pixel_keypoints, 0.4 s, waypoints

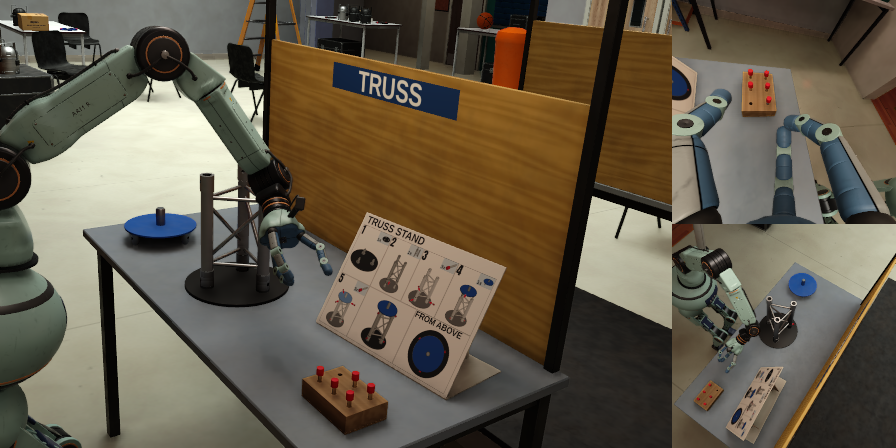R -88 103 1395, 22 79 -57, -97 18 -13, 43, tips 0 -72 147, 8 4 147, -7 4 147. Base. Camera 1484, 6 -94 -33

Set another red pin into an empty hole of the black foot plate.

R452598471484670475457677464i500500500m500500500
